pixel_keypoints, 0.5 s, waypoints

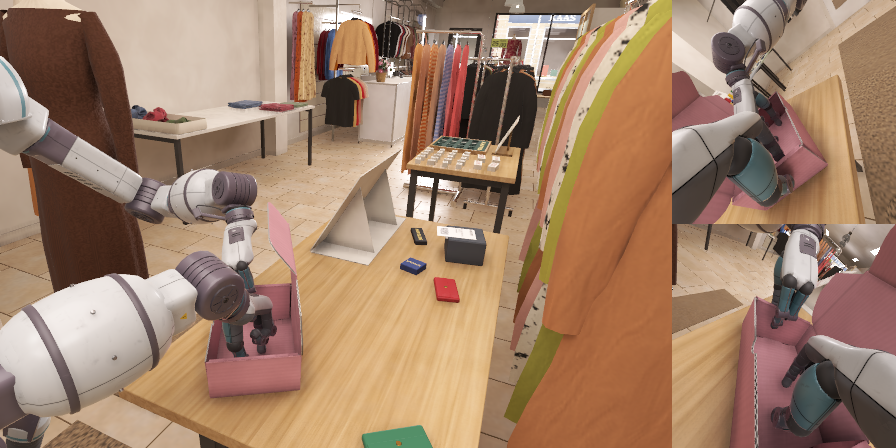R -161 255 824, 5 93 36, 35 -36 86, 21, tips 21 28 153, 22 86 155, 8 54 93. L -202 165 953, 18 92 34, -16 -31 94, 3, tips 22 -41 152, 24 -75 154, 9 -55 83. Base. Camera 581, 4 -92 -38

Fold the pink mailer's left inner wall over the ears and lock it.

R411622506413709508422692502t499503501i500499499m500500500 L398532499412602495412607502t503476492i505529489m500499499 B500500500
